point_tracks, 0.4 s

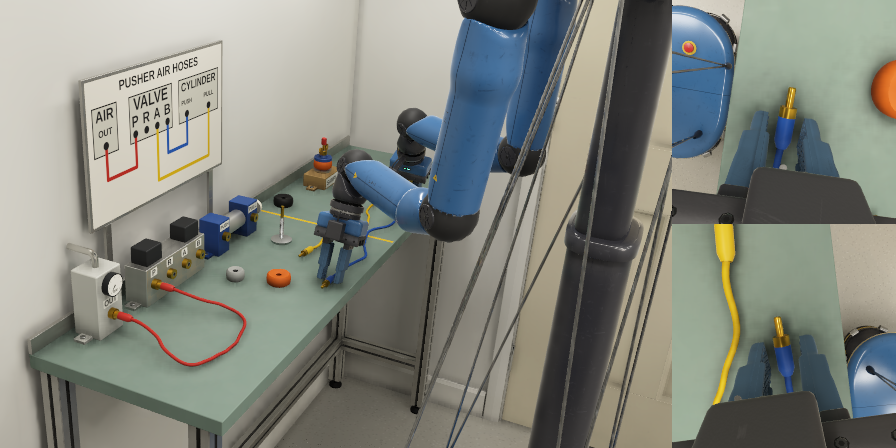R 185 -69 2048, 2 75 66, 91 26 -32, 26. L -11 103 1640, -23 96 14, -91 -26 32, 26. Base. Camera 775, 6 -91 -40
0: (409.9, 157.9, 1.968)
1: (399.4, 193.5, 2.055)
2: (416.6, 198.1, 2.040)
10: (343.3, 216.8, 1.623)
11: (319.5, 270.6, 1.647)
12: (340.2, 277.0, 1.632)
base: (0.000, 0.000, 0.000)

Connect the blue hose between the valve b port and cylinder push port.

0: (409.6, 160.4, 1.971)
1: (399.1, 195.9, 2.058)
2: (416.2, 200.5, 2.043)
10: (343.3, 216.9, 1.624)
11: (319.4, 270.6, 1.648)
12: (340.1, 277.1, 1.633)
